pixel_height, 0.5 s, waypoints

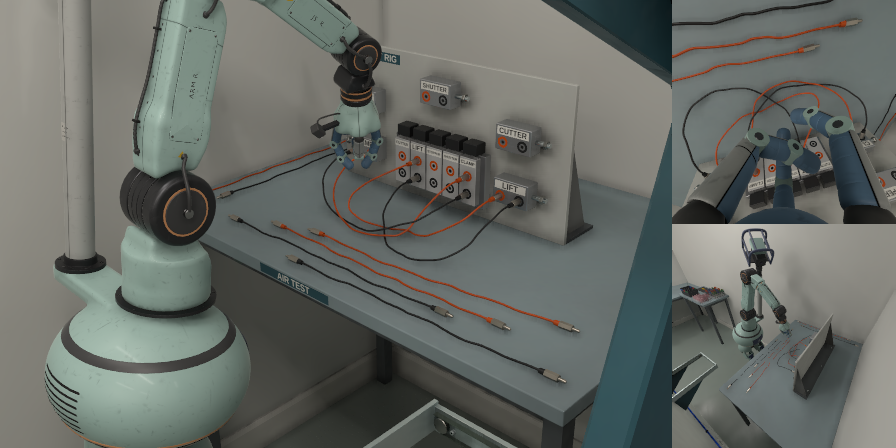R 19 608 1555, 0 97 23, -7 -23 97, 26, tips 0 29 102, 15 9 146, -15 8 147. Base. Camera 778, -2 43 90, 100 4 0

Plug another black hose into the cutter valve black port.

R292165149485438495499t500500500i500500500m500500500 B500500500
